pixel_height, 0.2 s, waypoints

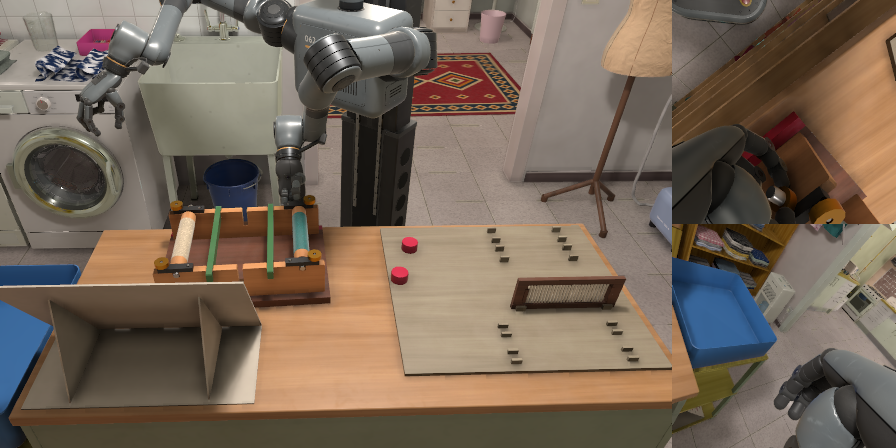R -569 618 1236, 0 100 0, -82 0 -58, 37, tips 17 20 123, 26 74 125, 6 74 124, -13 40 66. L -86 748 1073, 8 5 -100, 0 -100 -5, 7, tips 18 -29 107, 25 -61 109, 6 -45 64, -14 -43 56. Base. Camera 839, 1 60 80, 100 -1 0

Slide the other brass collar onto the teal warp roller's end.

R106125221500500500501t500500500i500500500m500500500r500500499 L296207091500500500498t500501500i500499500m500500500r500500500 B500500500
